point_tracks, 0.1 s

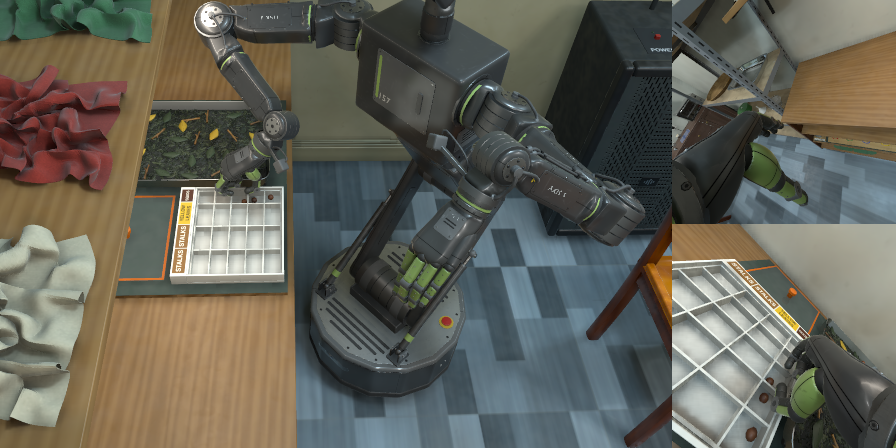R -235 -71 1599, -7 64 76, -97 13 -21, 13, tips 17 27 106, 17 67 108, 6 43 74, -10 40 66, -21 39 59. L 142 76 1050, -4 64 77, 72 -51 47, 96, tips 15 12 123, 21 -106 124, 4 -106 125, -13 -107 122, -28 -104 102. Base. Camera 1231, 5 -64 -77
0: (236.3, 158.4, 1.508)
1: (245.0, 192.9, 1.603)
2: (231.5, 194.6, 1.596)
3: (0.017, 0.027, 0.106)
4: (0.017, 0.067, 0.108)
5: (0.006, 0.043, 0.074)
6: (-0.010, 0.040, 0.066)
7: (-0.021, 0.039, 0.059)
10: (436.2, 222.3, 0.958)
11: (447.4, 251.3, 1.077)
12: (399.4, 290.6, 1.023)
13: (0.015, 0.012, 0.123)
14: (0.021, -0.106, 0.124)
15: (0.004, -0.106, 0.125)
16: (-0.013, -0.107, 0.122)
17: (-0.028, -0.104, 0.102)
base: (0.000, 0.000, 0.000)

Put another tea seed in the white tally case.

0: (234.3, 154.6, 1.504)
1: (243.2, 189.4, 1.599)
2: (229.7, 190.9, 1.592)
6: (-0.010, 0.040, 0.065)
10: (436.2, 222.1, 0.958)
11: (447.4, 251.1, 1.077)
12: (399.4, 290.5, 1.023)
